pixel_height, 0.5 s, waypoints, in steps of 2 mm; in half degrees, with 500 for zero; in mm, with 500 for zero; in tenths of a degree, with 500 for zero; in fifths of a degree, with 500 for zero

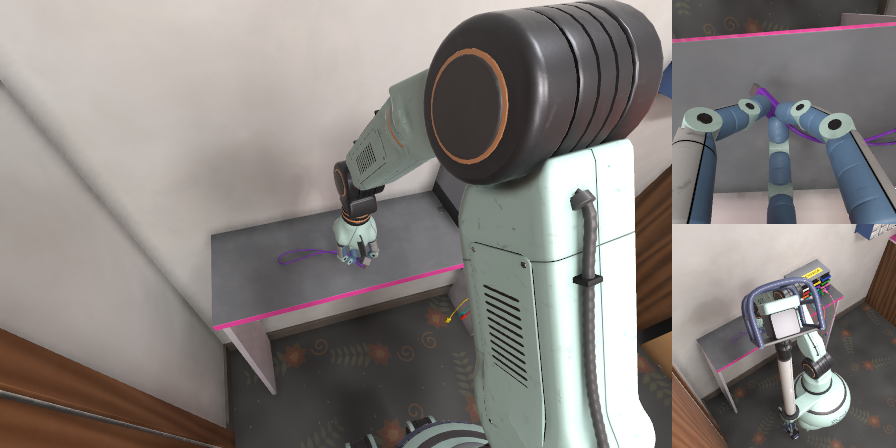R 40 612 410, 0 100 0, -95 0 32, 6, tips 0 -22 148, 5 -2 145, -6 -2 146. Base. Head -15 50. Camera 1524, 0 77 64, 100 0 0

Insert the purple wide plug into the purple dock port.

R369189547516500504503t500505499i489495493m511494493 B500500500
